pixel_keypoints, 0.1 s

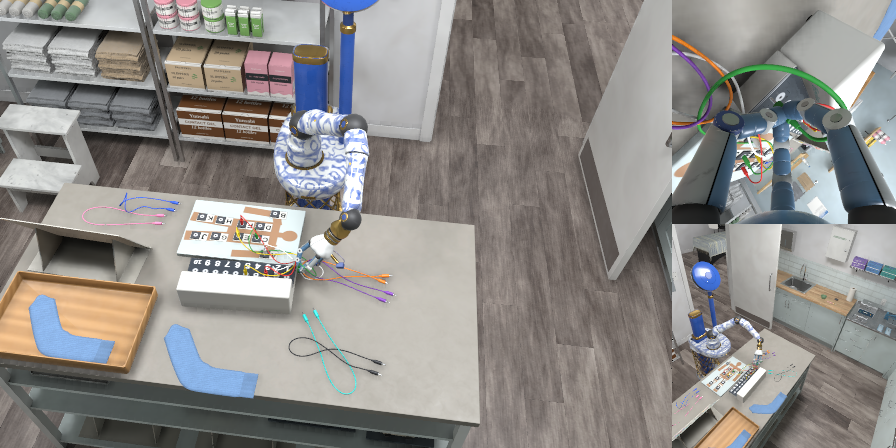R -119 149 2094, -66 65 36, -64 -26 -72, 1, tips 0 -5 143, 10 1 144, -10 2 144. Base. Camera 1796, 1 -65 -76

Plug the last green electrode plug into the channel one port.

R482531501464566504456562498t500515489i474489479m527489480 B500500500
